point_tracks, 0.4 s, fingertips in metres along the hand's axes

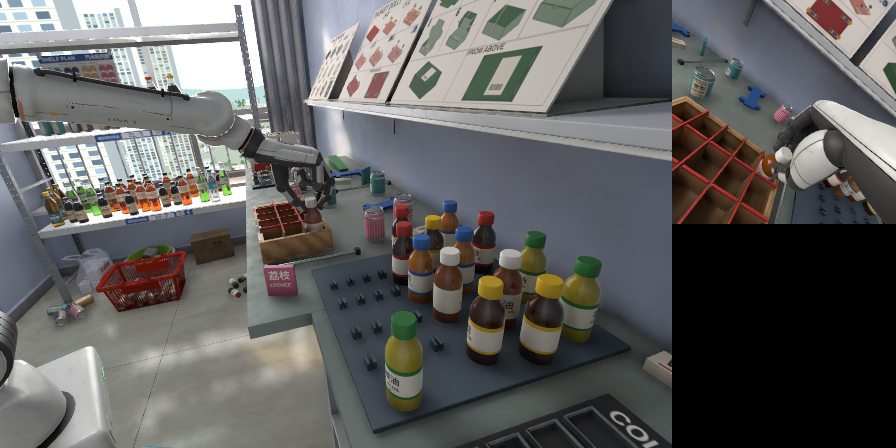R -61 -51 801, 28 85 45, 89 -41 21, 18, tips 21 44 176, 34 82 178, 9 84 178, -15 61 79, -31 60 72. Base. Camera 1219, -8 -92 -39
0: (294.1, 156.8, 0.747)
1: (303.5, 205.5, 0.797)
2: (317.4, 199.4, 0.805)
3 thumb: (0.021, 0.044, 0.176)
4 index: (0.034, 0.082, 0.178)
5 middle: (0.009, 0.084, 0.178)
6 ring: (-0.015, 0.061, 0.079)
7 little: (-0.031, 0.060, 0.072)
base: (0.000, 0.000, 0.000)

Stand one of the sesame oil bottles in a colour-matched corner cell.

0: (293.6, 152.9, 0.743)
1: (301.9, 202.5, 0.792)
2: (318.1, 195.5, 0.801)
3 thumb: (0.021, 0.040, 0.176)
4 index: (0.034, 0.086, 0.178)
5 middle: (0.009, 0.087, 0.178)
7 little: (-0.030, 0.059, 0.072)
